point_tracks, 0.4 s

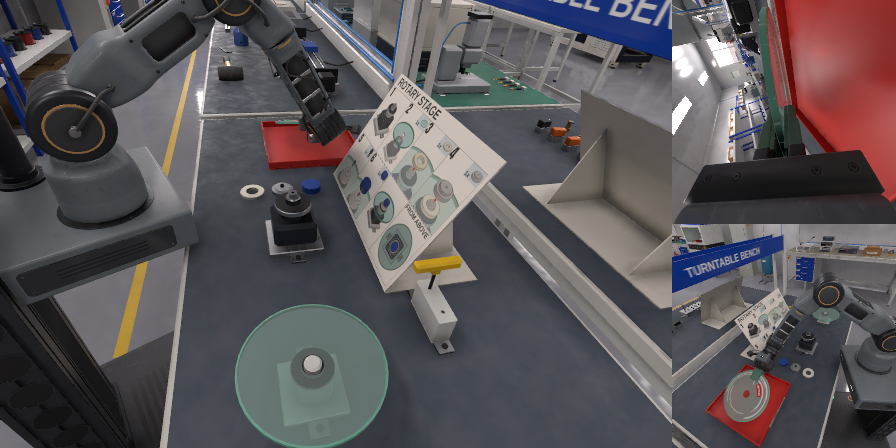R -66 -286 1011, -23 -31 92, 3 95 32, 6. Base. Camera 511, 6 -78 -63
0: (320.0, 123.2, 0.900)
1: (311.3, 116.1, 1.007)
2: (311.8, 125.7, 1.015)
base: (0.000, 0.000, 0.000)

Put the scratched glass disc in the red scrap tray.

0: (319.6, 133.9, 0.916)
1: (311.2, 126.1, 1.022)
2: (311.5, 133.4, 1.029)
